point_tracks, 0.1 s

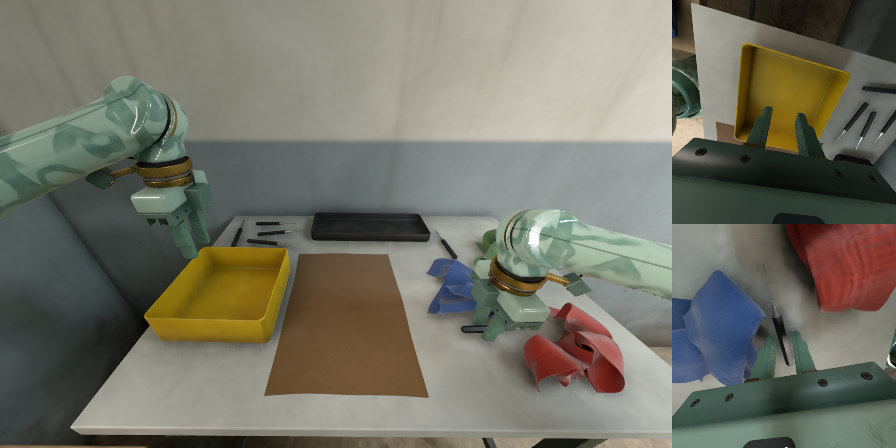R 282 195 426, 0 85 53, 3 53 -84, 23. L -253 37 406, -1 85 52, 0 -52 85, 33. Base. Head 0 32. Camera 1244, 0 -85 -52
0: (509.5, 280.7, 0.362)
1: (477.1, 315.4, 0.444)
2: (490.4, 336.3, 0.408)
10: (170.4, 180.3, 0.343)
11: (202.8, 235.0, 0.428)
12: (187.3, 252.6, 0.383)
base: (0.000, 0.000, 0.000)
head: (0.000, 0.551)

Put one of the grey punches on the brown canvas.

0: (509.1, 280.9, 0.363)
1: (477.7, 317.0, 0.442)
2: (489.2, 335.0, 0.411)
10: (170.4, 180.3, 0.343)
11: (202.7, 235.0, 0.428)
12: (187.2, 252.7, 0.383)
head: (-0.002, 0.551)
